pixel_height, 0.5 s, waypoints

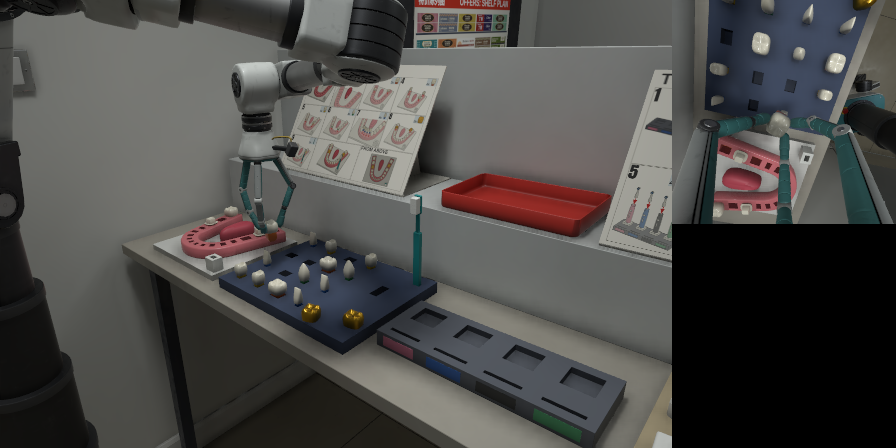R -161 369 978, 0 100 0, -87 0 -49, 27, tips 0 -29 200, 12 9 202, -13 8 201. Base. Camera 466, -1 36 93, 100 3 0

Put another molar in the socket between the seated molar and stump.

R230199102500563500485t500506499i497496499m503497499 B500500500
